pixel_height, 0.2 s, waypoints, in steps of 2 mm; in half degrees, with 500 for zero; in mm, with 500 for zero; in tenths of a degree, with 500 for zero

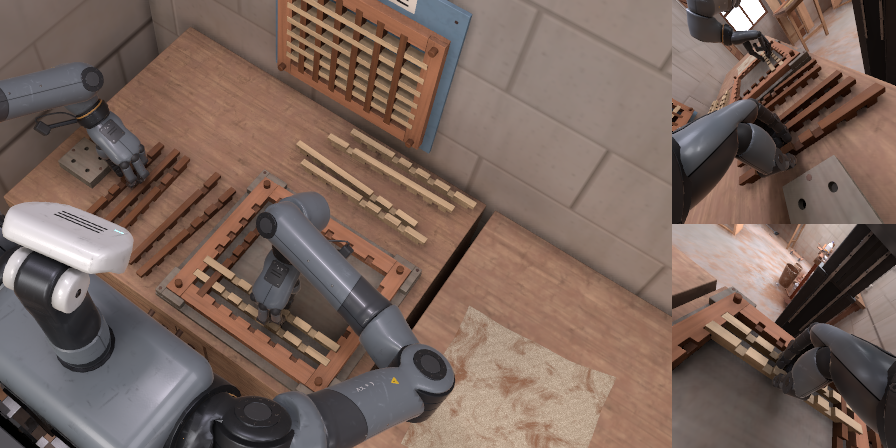R -9 1353 567, 5 100 2, -55 4 -84, 7, tips 17 34 123, 24 58 125, 6 58 123, -14 42 56. L -333 1370 860, 5 100 -3, -82 6 58, 18, tips 16 -29 124, 25 -64 125, 6 -64 124, -13 -40 66. Base. Camera 2264, 6 87 49, 100 -7 0

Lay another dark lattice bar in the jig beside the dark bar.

R281308455491500507493t507537481i498478489m500487493r500500501 L125175447500500500499t500500500m500499500r500500500 B500500500
